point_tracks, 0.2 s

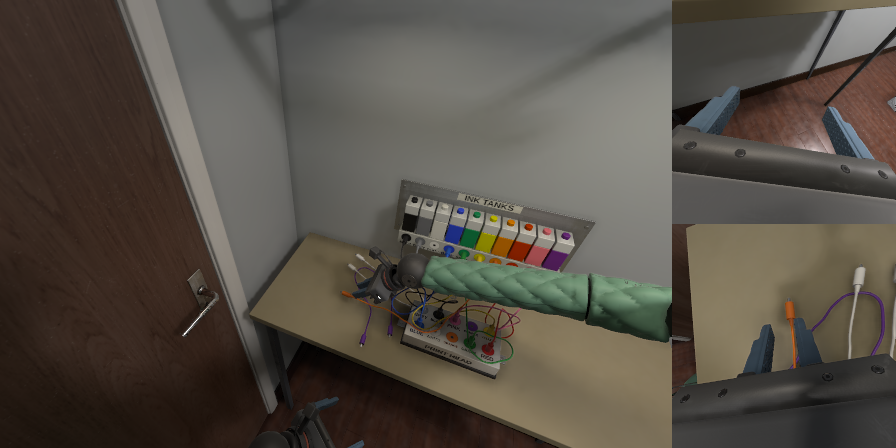R 69 195 942, -61 38 70, 43 -59 69, 26. L 21 476 766, 74 8 67, 52 55 -65, 100. Base. Camera 1673, 0 -76 -65
0: (388.1, 278.8, 0.858)
1: (355.5, 294.9, 0.926)
2: (361.4, 283.6, 0.957)
10: (303.5, 440.4, 0.686)
11: (358.2, 447.3, 0.727)
12: (331.1, 399.1, 0.805)
base: (0.000, 0.000, 0.000)

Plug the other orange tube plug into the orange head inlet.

0: (388.4, 279.8, 0.863)
1: (355.6, 294.3, 0.932)
2: (361.8, 283.2, 0.963)
10: (303.6, 440.4, 0.686)
11: (358.2, 447.3, 0.727)
12: (331.2, 399.1, 0.805)
